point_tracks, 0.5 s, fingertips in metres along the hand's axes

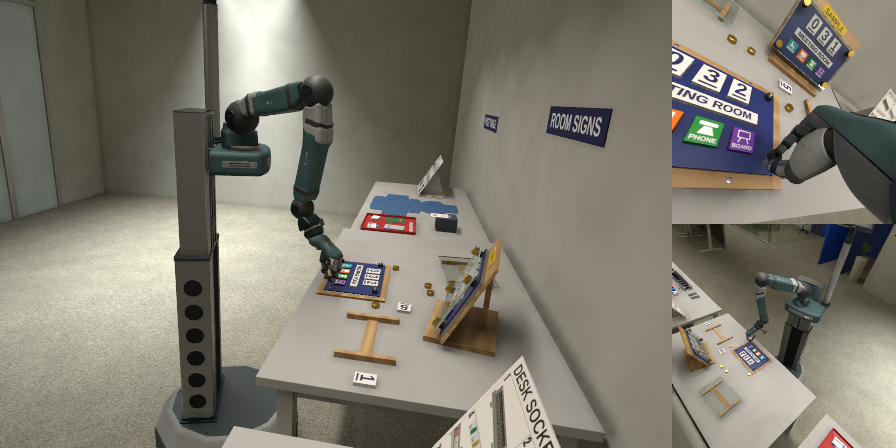R -19 168 1405, -5 96 28, 79 21 -58, 5, tips 17 32 124, 16 60 126, 7 45 62. Base. Camera 606, 5 -96 -28
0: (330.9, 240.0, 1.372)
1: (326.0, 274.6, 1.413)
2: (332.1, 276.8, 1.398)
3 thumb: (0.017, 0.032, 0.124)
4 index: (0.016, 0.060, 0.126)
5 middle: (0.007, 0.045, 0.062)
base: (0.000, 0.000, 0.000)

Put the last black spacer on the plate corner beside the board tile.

0: (330.8, 242.0, 1.374)
1: (326.5, 276.7, 1.413)
2: (331.4, 278.5, 1.401)
3 thumb: (0.018, 0.043, 0.121)
4 index: (0.018, 0.049, 0.122)
